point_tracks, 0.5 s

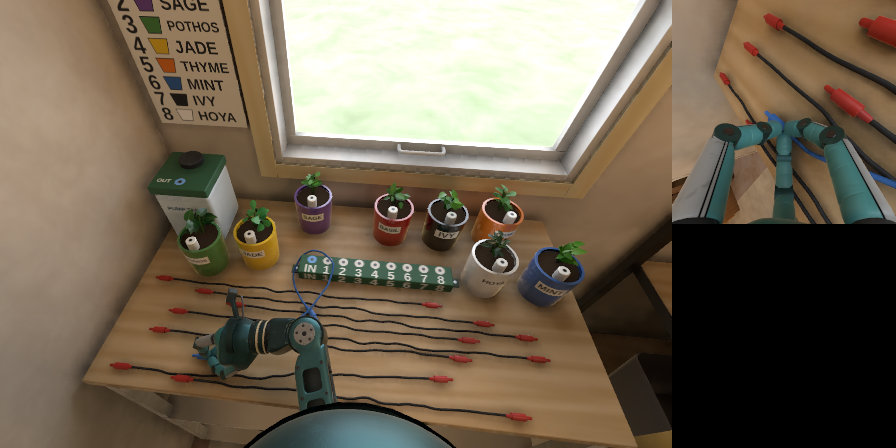R -261 278 686, -69 46 56, 72 48 50, 3, tips 0 -12 148, 8 4 150, -8 5 150. Base. Head 6 48. Camera 712, 0 -66 -75
0: (241.3, 339.8, 0.620)
1: (206.0, 353.1, 0.681)
2: (216.0, 356.2, 0.692)
3: (0.000, -0.012, 0.148)
4: (0.008, 0.004, 0.150)
5: (-0.008, 0.005, 0.150)
base: (0.000, 0.000, 0.000)
head: (0.113, 0.845)

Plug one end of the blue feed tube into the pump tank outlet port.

0: (240.8, 339.2, 0.617)
1: (196.9, 349.9, 0.669)
2: (223.5, 358.2, 0.699)
3: (0.000, -0.023, 0.153)
4: (0.028, 0.016, 0.153)
5: (-0.028, 0.016, 0.153)
